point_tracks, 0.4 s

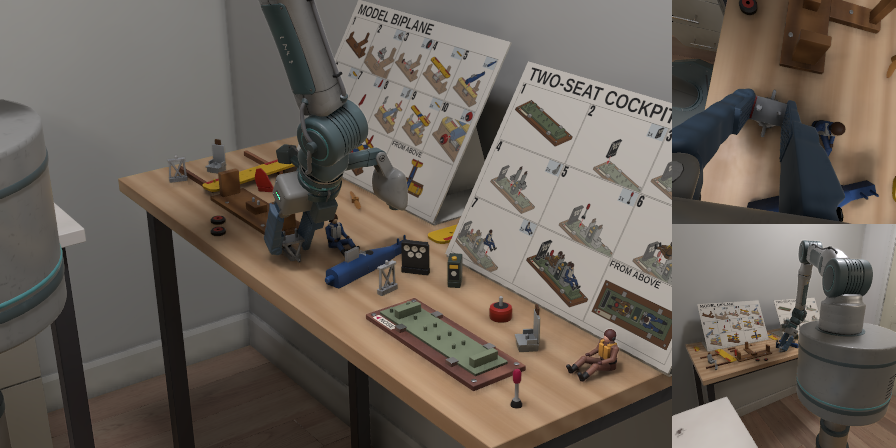R -55 22 1740, -20 60 77, 90 -20 39, 36. Base. Camera 726, -4 -92 -39
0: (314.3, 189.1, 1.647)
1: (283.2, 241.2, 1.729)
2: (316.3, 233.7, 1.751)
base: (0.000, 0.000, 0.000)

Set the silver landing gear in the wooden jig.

0: (313.8, 184.6, 1.645)
1: (283.8, 236.7, 1.727)
2: (314.4, 229.9, 1.748)
